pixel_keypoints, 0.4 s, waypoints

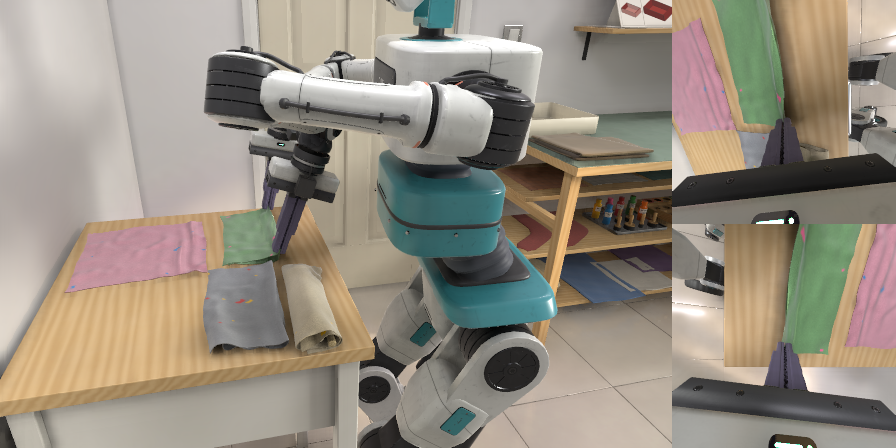R -162 -49 1168, -22 91 35, -95 -12 -29, 2. L -111 42 968, -34 88 32, 91 23 33, 2. Base. Camera 1270, 0 -91 -41

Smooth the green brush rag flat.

R445398501439471500433470502 L468451501453534500445532502
